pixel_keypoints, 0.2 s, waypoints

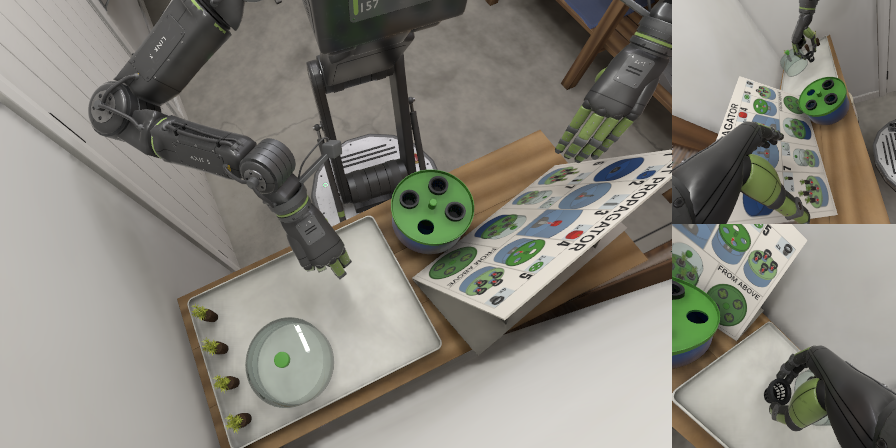R -10 56 719, 10 37 92, 57 74 -36, 33, tips 15 22 124, 24 70 125, 7 71 125, -9 41 60, -21 40 54. L 420 -171 666, 10 37 92, 60 -76 24, 96, tips 15 12 123, 21 -106 124, 4 -106 125, -13 -107 122, -28 -104 102. Base. Camera 811, -9 -37 -93

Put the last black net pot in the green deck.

R516490488514515486527538494t501506499i500497499m500498499r500500500l500500500 L781275500756316500726387500 B500500500
